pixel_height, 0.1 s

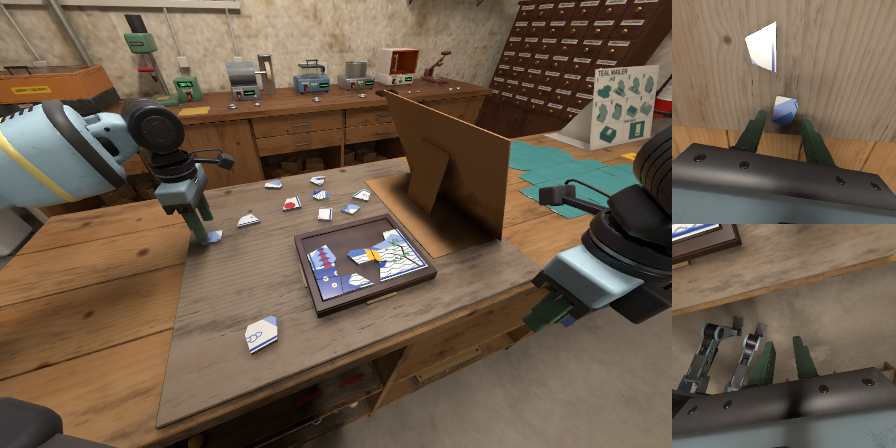R 272 282 140, 0 100 0, 94 0 34, 25. L -290 324 370, -2 100 1, 20 1 -98, 48. Base. Head 10 41. Camera 385, 0 66 75, 100 0 0

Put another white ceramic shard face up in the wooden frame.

R544315103 L205226052500499500500 B500500500
